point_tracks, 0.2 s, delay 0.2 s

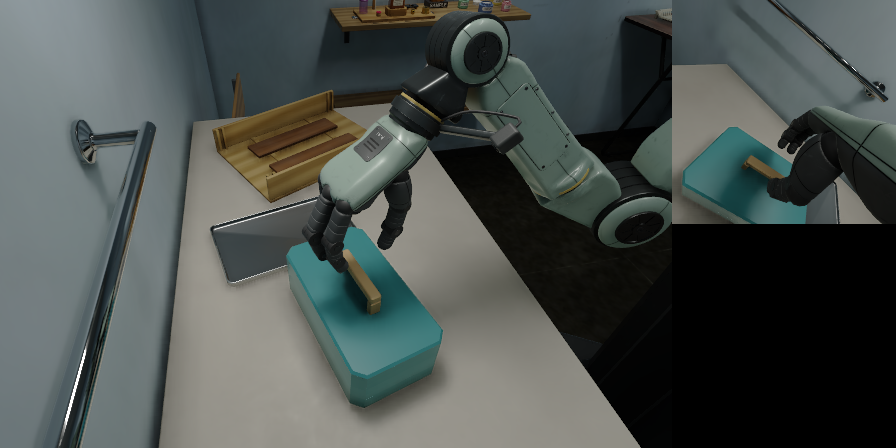R 34 30 530, -2 76 65, -90 28 -34, 53, tips 19 21 148, 31 92 150, 8 94 149, -13 48 78. Base. Camera 553, 0 -74 -67
0: (367.1, 168.8, 0.452)
1: (384.6, 238.1, 0.543)
2: (336.1, 254.4, 0.518)
3: (0.019, 0.021, 0.148)
4: (0.031, 0.092, 0.150)
5: (0.008, 0.094, 0.149)
6: (-0.013, 0.048, 0.078)
base: (0.000, 0.000, 0.000)

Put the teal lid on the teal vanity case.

0: (391.8, 121.7, 0.416)
1: (417.4, 200.7, 0.512)
2: (343.0, 224.0, 0.477)
3: (0.020, 0.003, 0.148)
4: (0.031, 0.110, 0.150)
5: (0.008, 0.111, 0.150)
6: (-0.013, 0.048, 0.079)
